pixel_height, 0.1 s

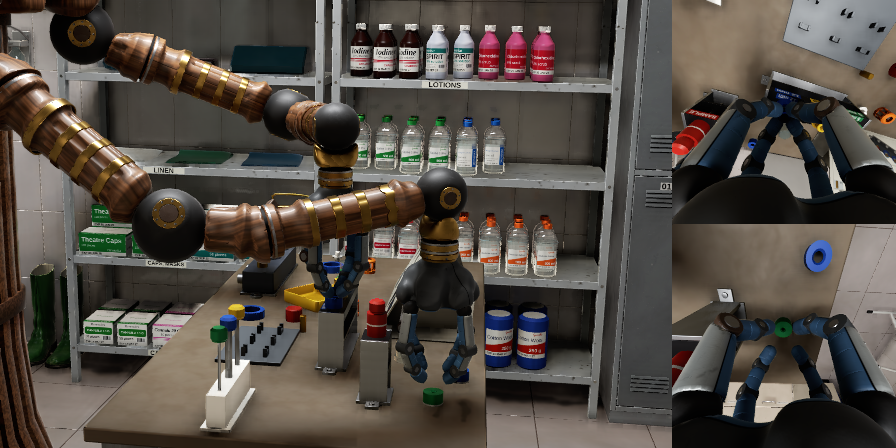R 166 542 1452, 0 100 0, 63 0 -77, 42, tips 0 -31 179, 31 0 179, 0 31 179, -31 0 179. L 3 459 1623, 0 100 0, -81 0 59, 13, tips 0 16 178, 15 0 178, 0 -16 178, -17 0 177. Base. Camera 601, 0 21 98, 100 -1 0

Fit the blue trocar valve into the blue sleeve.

R434369055500500500501t500499500i500500500m500500500r500500500 L333286143500500500488t500489494i485500492m500515491r515500491 B500500500
